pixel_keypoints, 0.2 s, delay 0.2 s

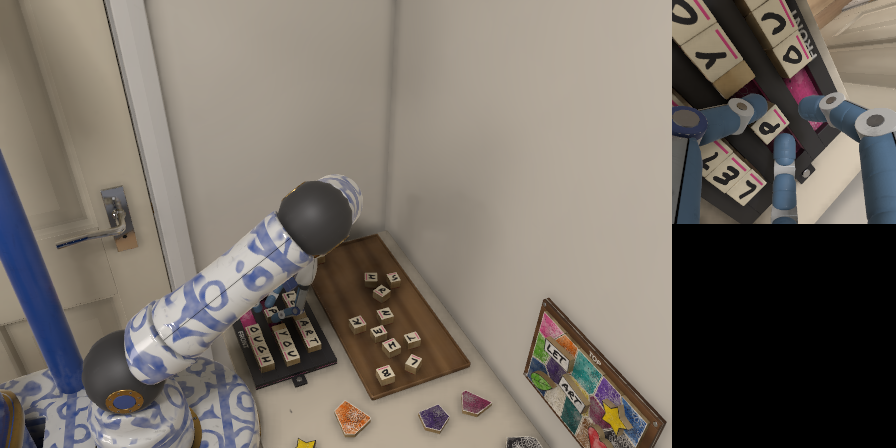R -131 163 1241, -50 79 36, -71 -61 35, 28, tips 0 -23 146, 18 11 146, -20 12 146. Camera 934, -1 -79 -62

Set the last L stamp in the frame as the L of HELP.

R471548481453636479436605489t500496500i505502501m497501500
